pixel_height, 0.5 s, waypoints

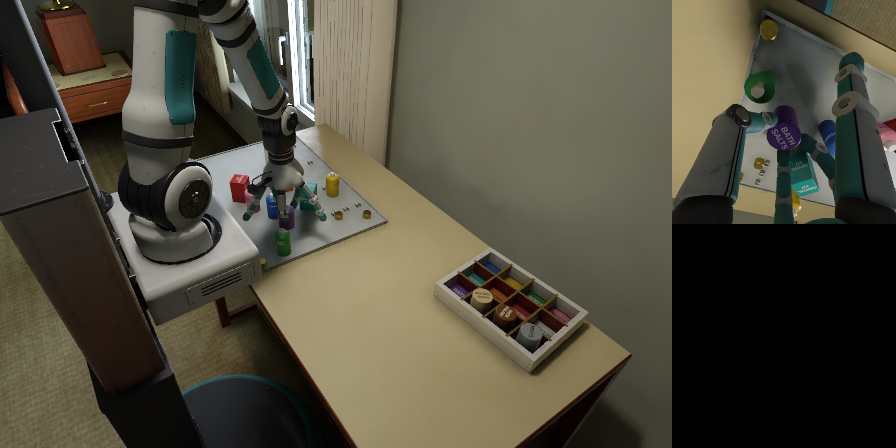R -126 699 893, 0 100 0, 1 0 100, 36, tips 0 -26 146, 95 -31 143, 15 21 146, -15 21 146, -93 -31 143. Base. Camera 799, 0 64 77, 100 0 0

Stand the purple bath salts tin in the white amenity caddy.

R336218122501500500485t500516492i505498496m491488493r508488494l503501502 B500500500
